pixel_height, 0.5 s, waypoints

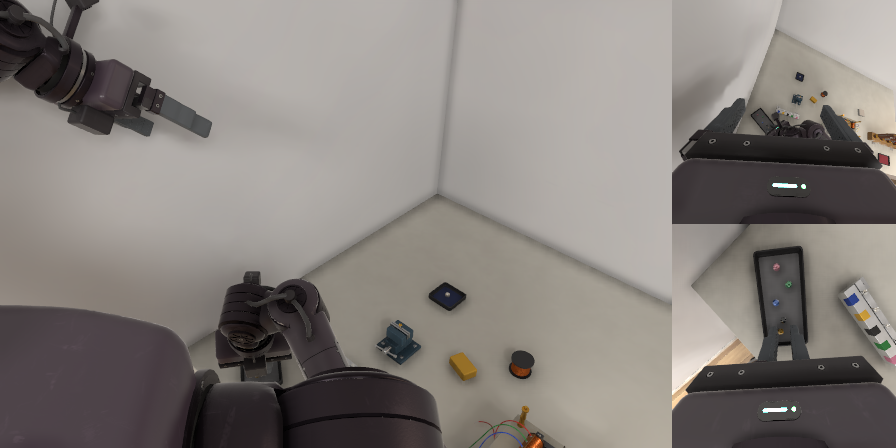R -141 730 605, -5 94 34, 99 0 16, 17. L -211 297 624, 56 68 47, 79 -26 -56, 110. Camera 763, -1 59 81, 100 2 0

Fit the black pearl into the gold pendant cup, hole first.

R258359026500500501500 L169125466500500500500
